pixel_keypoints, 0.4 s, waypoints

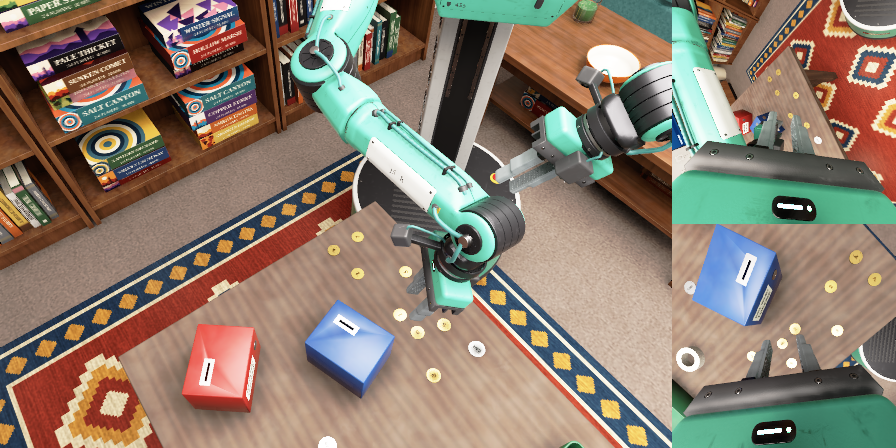R 129 123 794, -31 56 77, -1 -81 59, 36. L 258 -66 734, -59 37 72, 79 44 43, 22. Camera 822, 0 -56 -83

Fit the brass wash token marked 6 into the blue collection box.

R610603531580669541587623536 L750526582665548535661527519
